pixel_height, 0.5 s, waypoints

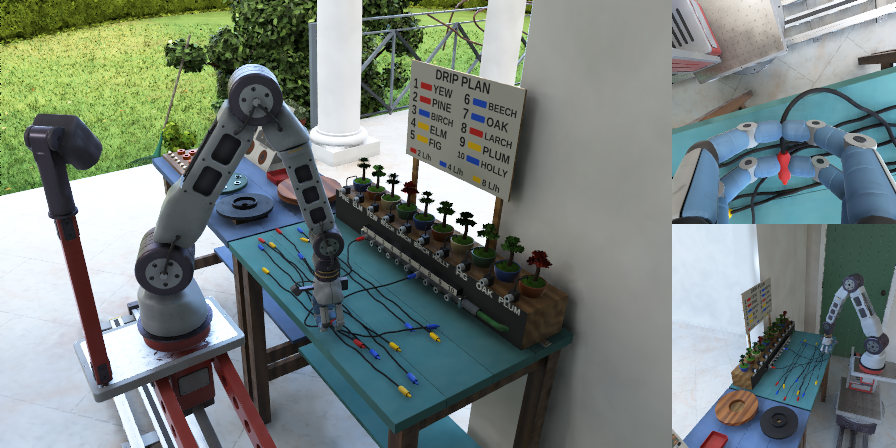R -19 884 1156, 1 100 0, -29 1 96, 0, tips 18 -8 131, 18 5 131, -18 11 129, -18 -11 130. Base. Camera 915, 0 46 89, 100 0 0

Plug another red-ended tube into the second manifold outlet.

R380300058500484500500t500516487i500477481m500479486r500523484 B500500500
